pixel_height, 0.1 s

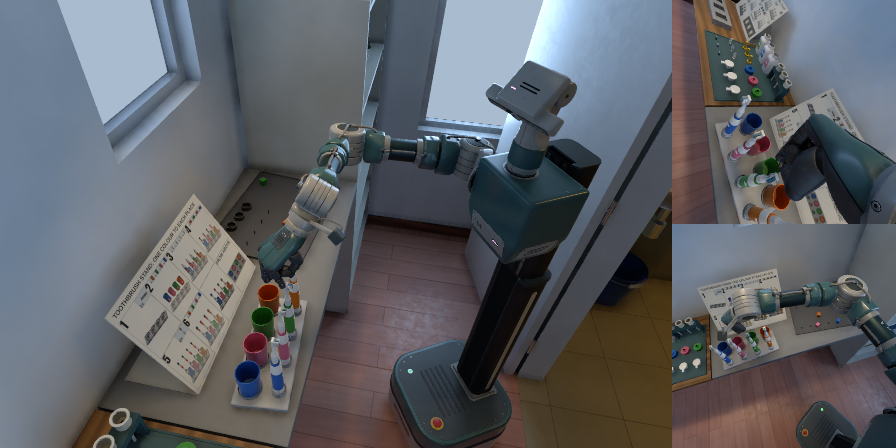R -102 746 635, 0 100 1, -82 1 -57, 0, tips 21 44 81, 17 47 124, 6 43 74, -10 40 67, -22 38 60. Base. Camera 1002, 2 66 75, 100 -2 0

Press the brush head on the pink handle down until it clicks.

R278295256500500500500t500500500i499501500m500500500r500500500l500500500 B500500500
